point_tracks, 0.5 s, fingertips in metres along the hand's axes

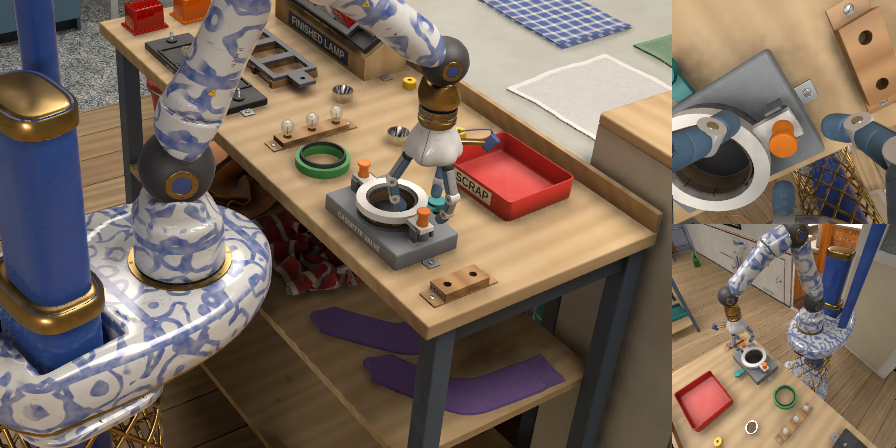R 145 -34 1796, -6 82 56, -45 48 -75, 64, tips 0 -43 147, 33 19 147, -33 19 147. Base. Camera 1099, 5 -82 -57
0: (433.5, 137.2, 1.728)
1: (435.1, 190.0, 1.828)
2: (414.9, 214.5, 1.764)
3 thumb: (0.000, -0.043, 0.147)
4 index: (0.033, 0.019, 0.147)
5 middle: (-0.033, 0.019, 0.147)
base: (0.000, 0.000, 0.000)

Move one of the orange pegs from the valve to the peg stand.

0: (431.8, 143.8, 1.736)
1: (432.8, 197.0, 1.832)
2: (414.7, 219.5, 1.775)
3 thumb: (0.000, -0.036, 0.147)
4 index: (0.031, 0.018, 0.146)
5 middle: (-0.031, 0.018, 0.146)
